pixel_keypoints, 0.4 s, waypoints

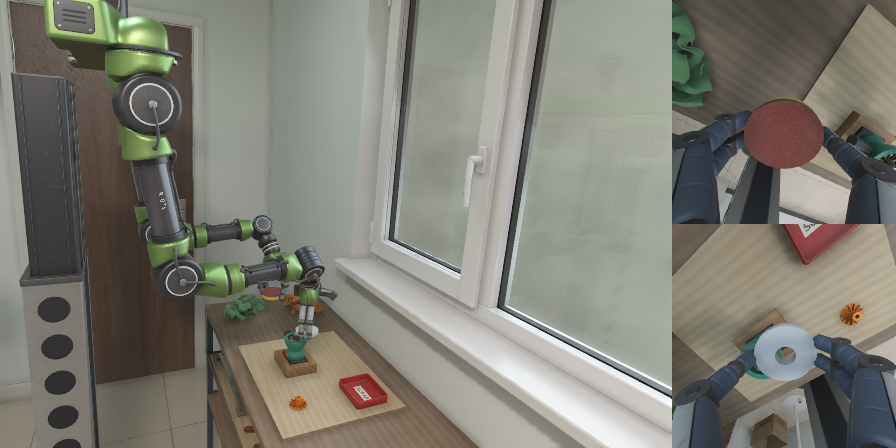R -86 312 1296, -6 97 22, -8 21 -97, 60, tips 0 -38 145, 12 39 147, -12 39 147. L -224 245 1531, -6 97 22, 77 18 -62, 67, tips 0 43 145, 12 -41 147, -12 -41 146. Base. Camera 1526, 6 -97 -22

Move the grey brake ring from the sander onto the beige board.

R484644476486692469476708483t500511498i500490499m500490499 L437553500444606503429597497t500481497i500513498m500514498 B500500500
